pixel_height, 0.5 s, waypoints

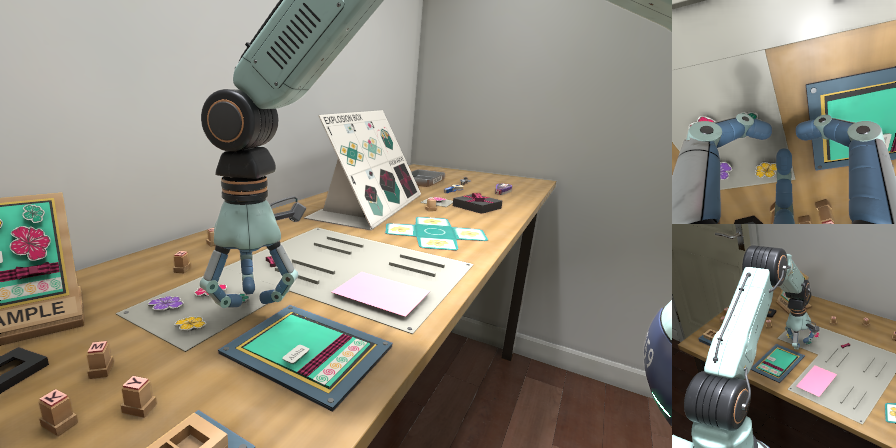R -117 286 526, 1 100 -1, 27 -1 -96, 30, tips 0 -23 132, 20 12 132, -20 12 132. Base. Camera 308, 1 31 95, 100 -2 0

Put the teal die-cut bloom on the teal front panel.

R238287021501520500501i500500501m500500501 B500500500
